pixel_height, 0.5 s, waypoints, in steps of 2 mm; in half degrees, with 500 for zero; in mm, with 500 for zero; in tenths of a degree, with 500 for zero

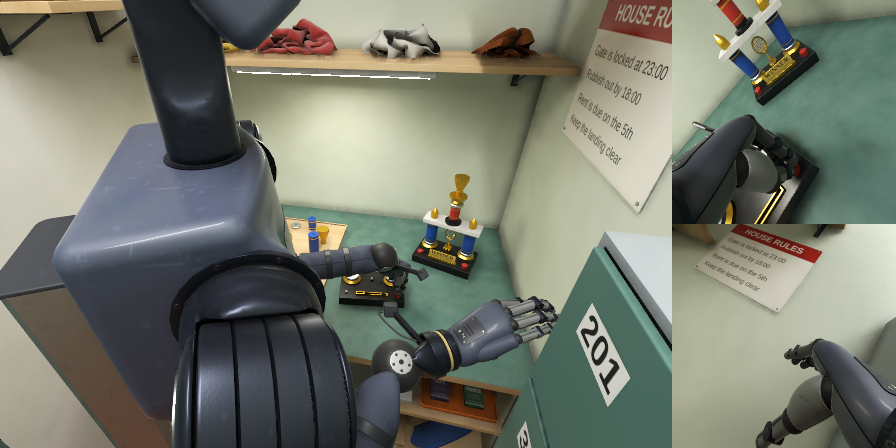R 291 464 376, 82 53 22, 52 -85 14, 96, tips 15 -12 123, 21 106 124, 4 106 125, -13 107 122, -28 104 102. L 181 745 761, 1 100 0, -53 1 -85, 0, tips 14 -41 124, 24 -49 125, 6 -47 123, -10 -41 62, -21 -40 56. Base. Camera 1602, -1 55 83, 100 1 0

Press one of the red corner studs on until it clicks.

R516329569500500500500t500500500i500500500m500500500r500500500l500500500 L398280446500500501528t500516501i500481500m500478502r499500504l500500503 B500500500
